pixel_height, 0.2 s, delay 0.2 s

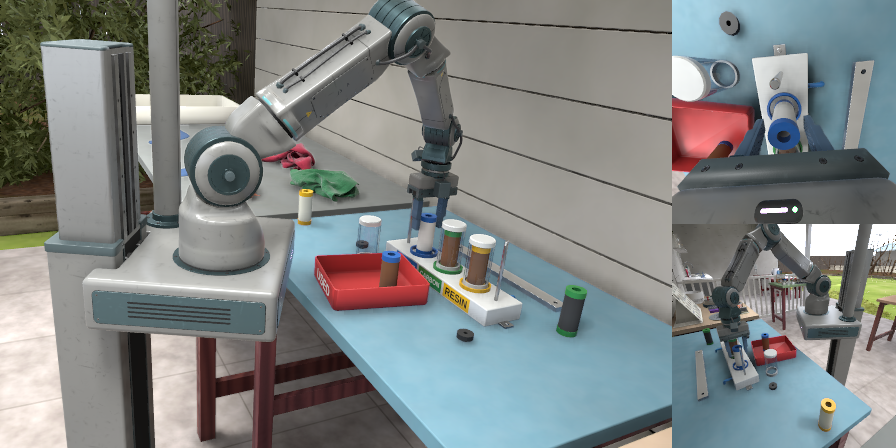R 251 443 1281, -1 100 0, 89 1 45, 55. Base. Camera 557, 3 34 94, 100 -7 0

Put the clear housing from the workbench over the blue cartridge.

R426201168500500500516 B500500500
